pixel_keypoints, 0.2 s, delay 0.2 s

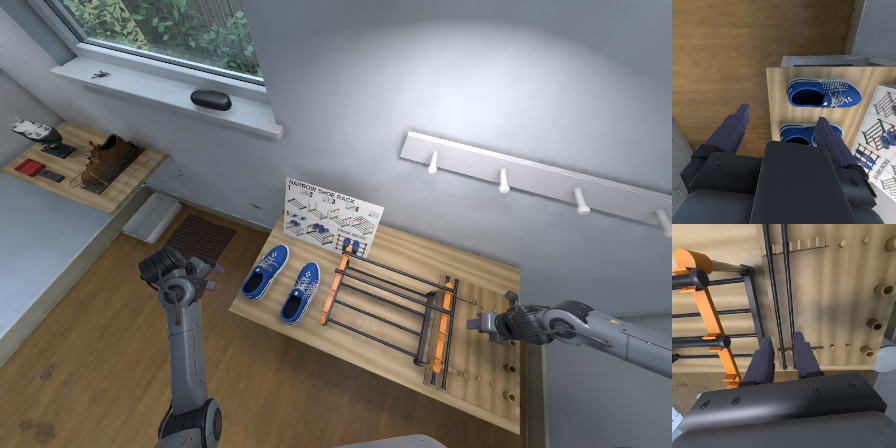R 455 332 727, -9 42 90, 96 29 -4, 30. L -407 190 712, 0 45 89, 52 -76 38, 94. Base. Camera 1792, 0 -45 -89

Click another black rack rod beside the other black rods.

R651655616621650601635658599 L350574500 B500500500
